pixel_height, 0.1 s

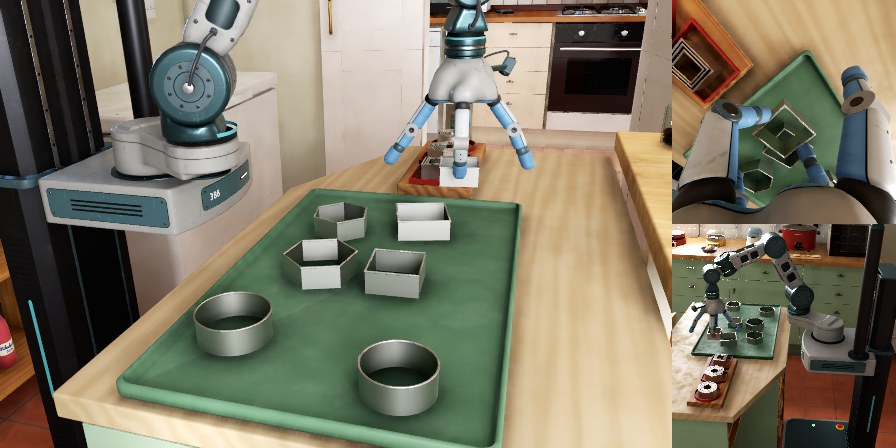R 186 280 933, 0 100 0, -19 0 -98, 55, tips 0 -36 157, 102 0 154, 0 38 158, -108 0 151. Base. Camera 383, -1 38 93, 100 3 0

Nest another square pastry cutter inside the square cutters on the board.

R450149103500505500485t500509497i497500502m500487496r498500499 B500500500
